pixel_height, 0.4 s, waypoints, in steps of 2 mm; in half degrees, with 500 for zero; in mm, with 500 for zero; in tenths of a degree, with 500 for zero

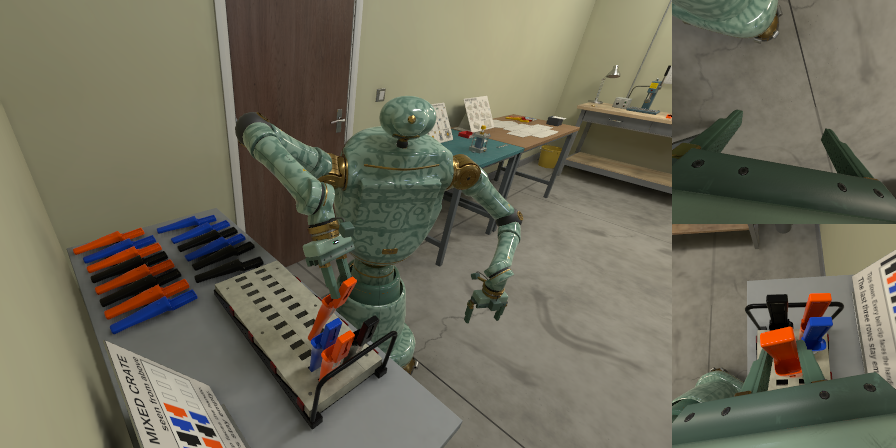R 40 496 582, 33 86 -40, -65 -10 -75, 35. L 590 888 915, 0 100 0, 99 0 16, 110. Base. Camera 1515, 3 49 87, 100 -6 0

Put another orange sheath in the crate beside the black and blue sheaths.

R351292509498519481490 L481317314 B500500500
